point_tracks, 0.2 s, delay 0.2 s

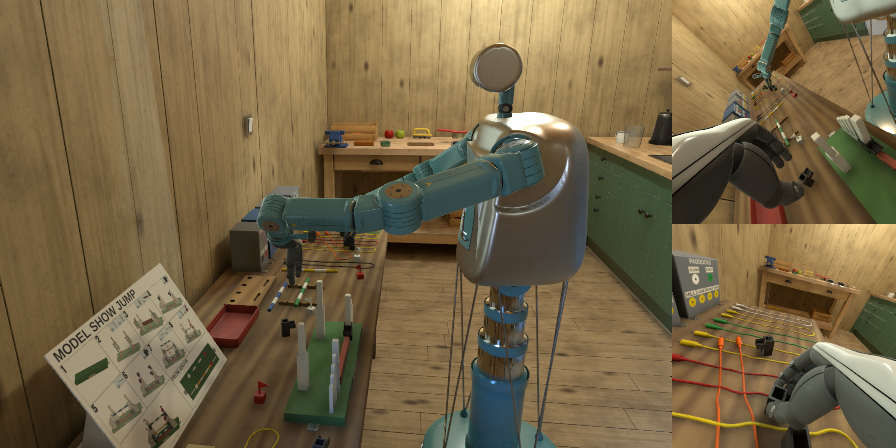R 48 53 2116, -40 80 45, 43 -27 86, 18, tips 15 28 124, 21 61 125, 4 62 125. L -107 132 1298, 2 95 30, -12 30 -95, 33, tips 15 -23 125, 21 -71 126, 4 -70 125. Base. Camera 725, -1 -95 -30
0: (358.7, 212.4, 2.061)
1: (344.6, 237.1, 2.099)
2: (348.3, 234.3, 2.132)
3: (0.015, 0.028, 0.124)
4: (0.021, 0.061, 0.125)
5: (0.004, 0.062, 0.125)
10: (290.9, 230.3, 1.262)
11: (290.9, 279.2, 1.273)
12: (295.0, 271.1, 1.323)
13: (0.015, -0.023, 0.125)
14: (0.021, -0.071, 0.126)
15: (0.004, -0.070, 0.125)
base: (0.000, 0.000, 0.000)

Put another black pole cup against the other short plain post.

0: (358.7, 209.0, 2.057)
1: (345.3, 233.2, 2.101)
2: (347.5, 231.6, 2.121)
3: (0.017, 0.045, 0.119)
4: (0.020, 0.050, 0.121)
5: (0.004, 0.056, 0.123)
10: (290.9, 230.2, 1.262)
11: (290.9, 279.3, 1.272)
12: (295.0, 271.0, 1.323)
13: (0.015, -0.022, 0.124)
